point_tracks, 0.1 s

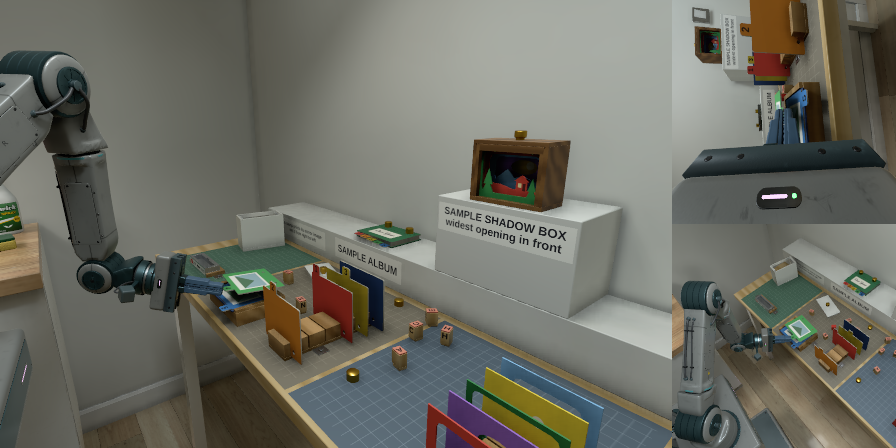R -245 133 823, 98 17 13, -19 98 11, 1. Base. Camera 408, -2 -96 -26
0: (155.4, 278.5, 0.807)
1: (216.7, 282.7, 0.822)
2: (215.1, 292.4, 0.824)
base: (0.000, 0.000, 0.000)

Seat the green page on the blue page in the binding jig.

0: (155.5, 278.4, 0.807)
1: (216.8, 282.9, 0.822)
2: (215.1, 292.5, 0.824)
base: (0.000, 0.000, -0.001)
